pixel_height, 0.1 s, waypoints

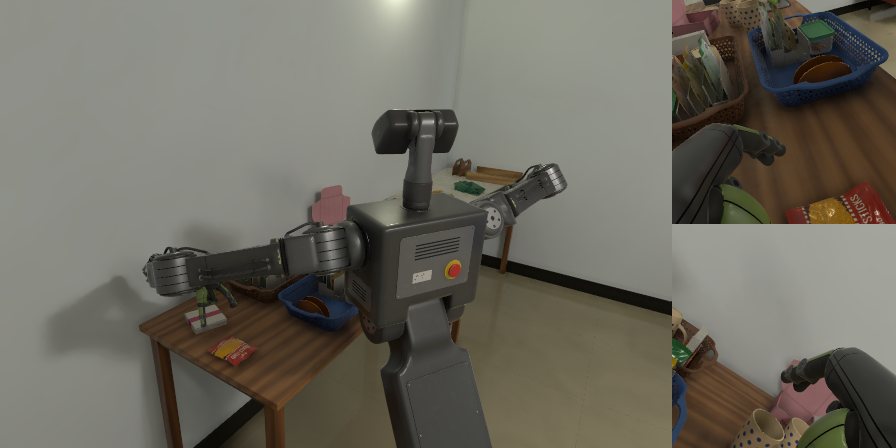R 250 597 1462, -44 82 35, -64 -57 51, 96, tips 15 -10 124, 24 103 125, 7 103 126, -10 41 66, -21 39 60. L -332 713 1100, 39 90 -21, -52 2 -85, 96, tips 14 12 123, 24 -106 124, 7 -106 126, -10 -40 66, -21 -39 59. Base. Camera 830, 1 36 93, 100 -2 0

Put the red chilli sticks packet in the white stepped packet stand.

R400233233501500500500t500500500i500500500m500500500r500500499l499500499 L214318100496500496500t500500500i500500500m500500500r500500500l500500498 B500501500
